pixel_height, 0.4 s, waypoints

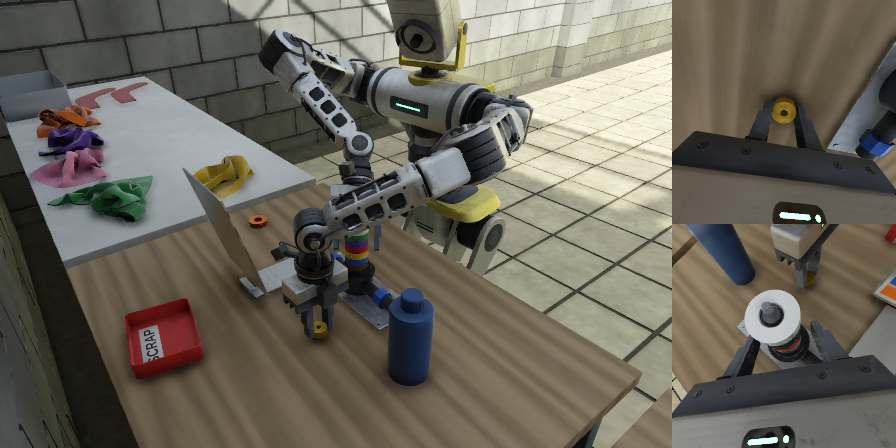R 25 538 828, -5 71 -70, -100 0 7, 72. L -52 620 680, 0 100 1, 79 0 61, 30. Base. Camera 644, -2 51 86, 100 3 0

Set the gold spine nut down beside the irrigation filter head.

R356250097 L317329015500500500471 B500500500
